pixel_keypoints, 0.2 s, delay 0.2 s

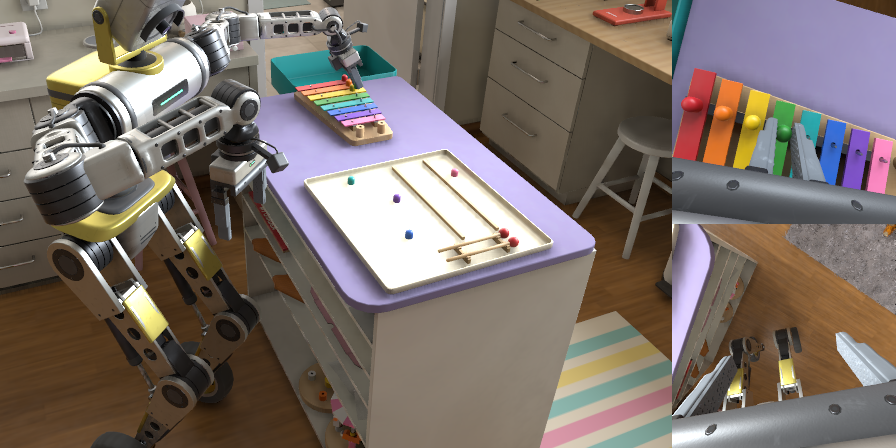R -160 -18 1237, -2 82 58, -40 52 -76, 110. L 61 -407 2069, 37 65 66, 40 54 -75, 16. Base. Camera 1719, 2 -82 -58

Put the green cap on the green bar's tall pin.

R403392500 L505246505522299508518294502 B500500500
